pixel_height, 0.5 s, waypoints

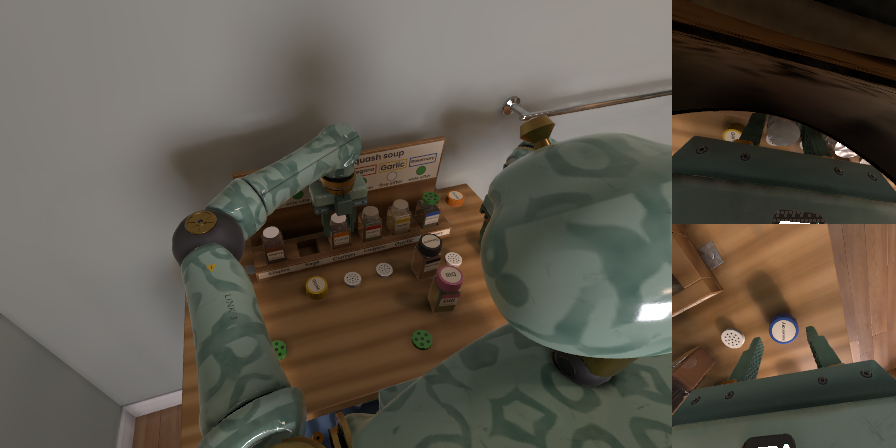R 346 556 518, -1 100 0, 99 1 10, 60. L -5 537 546, 0 100 0, 96 0 29, 44. Base. Camera 609, -2 69 72, 100 2 0

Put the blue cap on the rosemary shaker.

R497240050 L338226077500500499515
